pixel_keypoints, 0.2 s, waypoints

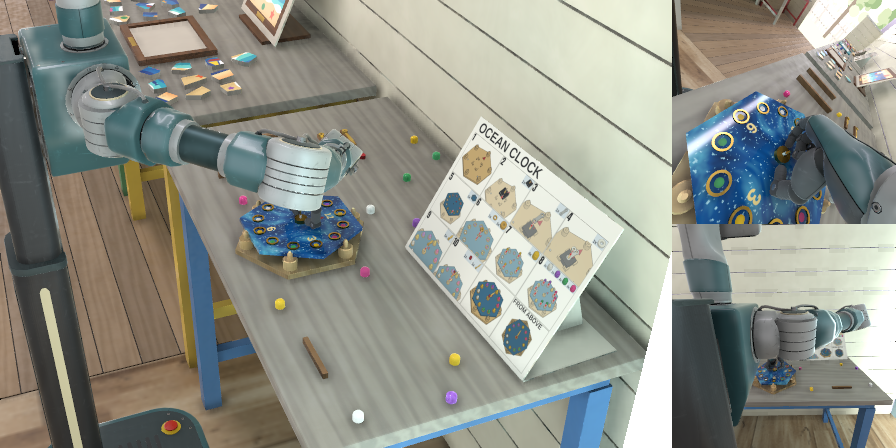R -65 -6 1835, 2 83 55, -56 -45 70, 17, tips 17 25 107, 17 70 108, 6 43 74, -10 40 66, -21 39 60. Base. Camera 1049, 0 -83 -55

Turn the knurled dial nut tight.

R463416501475497504457489499t500500500i500500500m500500500r500500500l501500500 B500500500
